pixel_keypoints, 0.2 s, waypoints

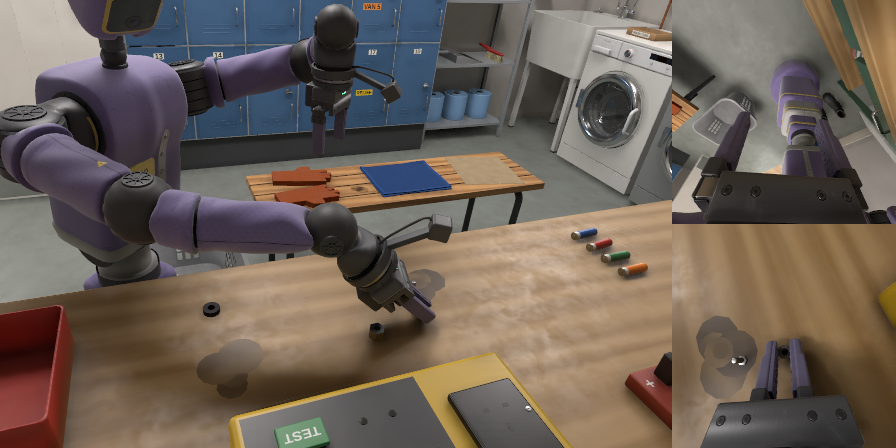R 115 111 655, 68 58 44, 8 54 -84, 12. L -11 -143 832, -7 84 53, -43 46 -78, 68. Camera 452, 6 -85 -53

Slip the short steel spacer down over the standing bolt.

R526543495584612488587626503 L497264500480385500503360500
